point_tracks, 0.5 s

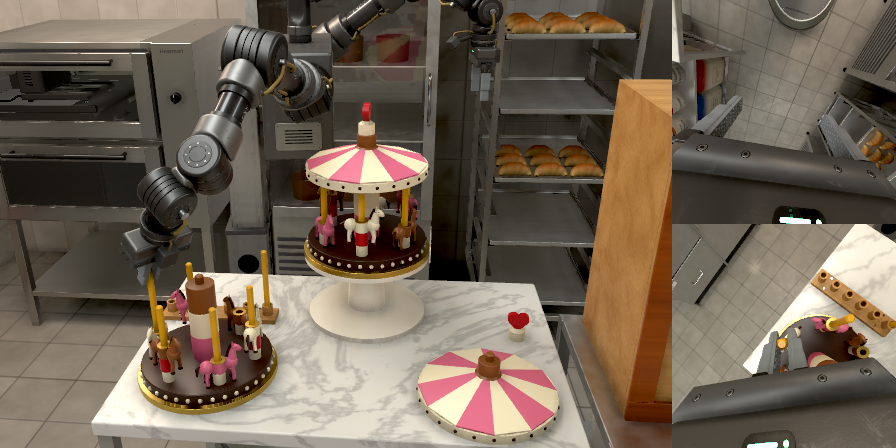R -339 93 1191, -34 65 68, 71 -29 64, 11. L 386 -357 1770, 2 92 40, -1 -40 92, 110. Base. Camera 755, -2 -92 -40
0: (158.1, 231.5, 1.110)
1: (139.8, 277.3, 1.181)
2: (155.3, 271.4, 1.201)
10: (481.6, 44.5, 1.722)
11: (473.6, 85.2, 1.829)
12: (483.6, 95.7, 1.710)
base: (0.000, 0.000, 0.000)

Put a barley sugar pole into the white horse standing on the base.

0: (160.8, 251.8, 1.124)
1: (143.1, 295.6, 1.196)
2: (157.3, 289.9, 1.215)
10: (481.7, 44.6, 1.721)
11: (473.7, 85.2, 1.829)
12: (483.7, 95.8, 1.710)
